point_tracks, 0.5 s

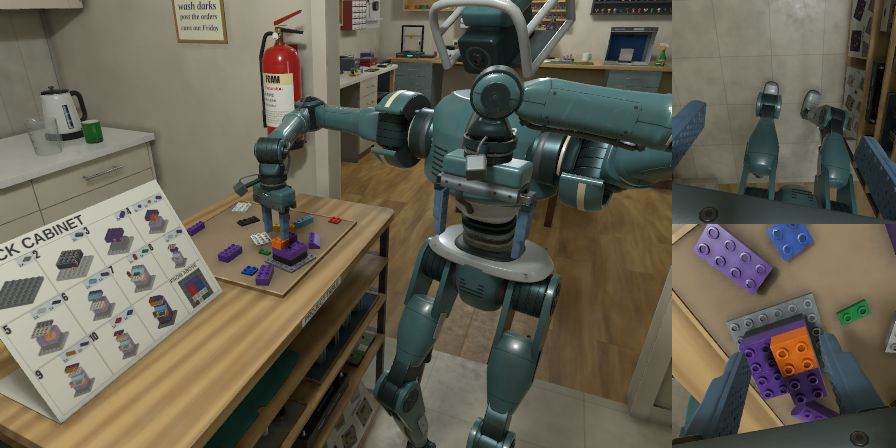R -150 18 1156, 1 90 43, -72 -29 63, 52. L 209 19 680, 1 90 43, -77 -27 58, 110. Base. Camera 613, -1 -90 -43
0: (272.3, 185.5, 1.105)
1: (284.9, 234.7, 1.133)
2: (266.6, 226.1, 1.179)
10: (486.4, 157.4, 0.629)
11: (436.7, 223.9, 0.718)
12: (520.0, 248.7, 0.642)
base: (0.000, 0.000, 0.000)

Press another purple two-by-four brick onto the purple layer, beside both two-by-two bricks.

0: (263.9, 193.8, 1.071)
1: (273.6, 248.1, 1.082)
2: (262.0, 231.5, 1.163)
10: (486.4, 157.6, 0.629)
11: (436.6, 224.0, 0.718)
12: (519.9, 248.8, 0.642)
